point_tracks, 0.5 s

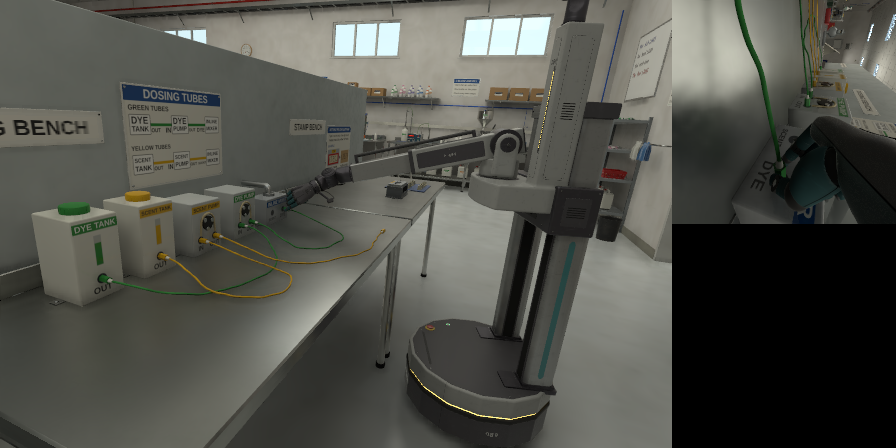R -209 -67 1616, -77 48 42, -34 24 -91, 0, tips 17 39 122, 17 62 122, 7 32 70, -8 29 63, -17 31 56. Base. Camera 443, 6 -96 -27
0: (307.1, 193.1, 1.566)
1: (287.6, 206.9, 1.625)
2: (285.4, 207.9, 1.607)
3: (0.017, 0.039, 0.122)
4: (0.017, 0.062, 0.122)
5: (0.007, 0.032, 0.070)
6: (-0.008, 0.029, 0.063)
7: (-0.017, 0.031, 0.056)
base: (0.000, 0.000, 0.000)

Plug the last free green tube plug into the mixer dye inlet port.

0: (305.5, 192.2, 1.578)
1: (285.1, 206.3, 1.629)
2: (283.3, 207.3, 1.610)
3: (0.018, 0.069, 0.105)
4: (0.022, 0.030, 0.108)
6: (-0.008, 0.028, 0.062)
7: (-0.017, 0.031, 0.057)
